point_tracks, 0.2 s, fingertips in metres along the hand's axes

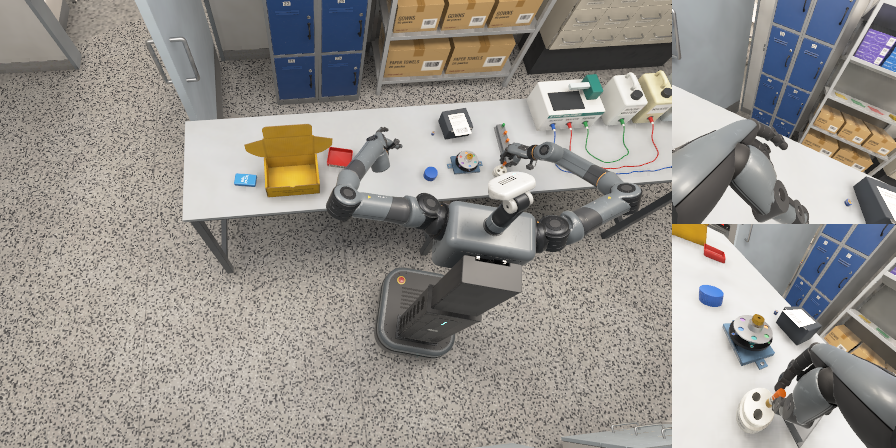R 753 -272 1937, -12 43 89, -60 -75 28, 0, tips 17 36 123, 24 58 124, 6 45 63, -14 43 56. L 232 -354 1815, 65 -18 74, 62 69 -38, 53, tips 17 1 123, 28 -93 125, 6 -44 75, -13 -40 67. Base. Camera 2639, 3 -38 -93
0: (518.2, 145.5, 1.829)
1: (506.5, 163.2, 1.934)
2: (503.3, 160.0, 1.939)
3 thumb: (0.017, 0.036, 0.123)
4 index: (0.024, 0.058, 0.124)
5 middle: (0.006, 0.045, 0.063)
6 ring: (-0.014, 0.043, 0.056)
10: (373.8, 138.9, 1.727)
11: (396.6, 143.3, 1.801)
12: (385.0, 132.4, 1.829)
13 thumb: (0.017, 0.001, 0.123)
14 index: (0.028, -0.093, 0.125)
15 middle: (0.006, -0.044, 0.075)
16 ring: (-0.013, -0.040, 0.067)
base: (0.000, 0.000, 0.000)

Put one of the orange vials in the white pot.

0: (516.9, 147.2, 1.842)
1: (505.3, 164.6, 1.946)
2: (502.1, 161.4, 1.952)
3 thumb: (0.023, 0.053, 0.117)
4 index: (0.023, 0.040, 0.116)
6 ring: (-0.013, 0.043, 0.056)
13 thumb: (0.016, 0.001, 0.123)
15 middle: (0.006, -0.044, 0.074)
16 ring: (-0.013, -0.041, 0.067)
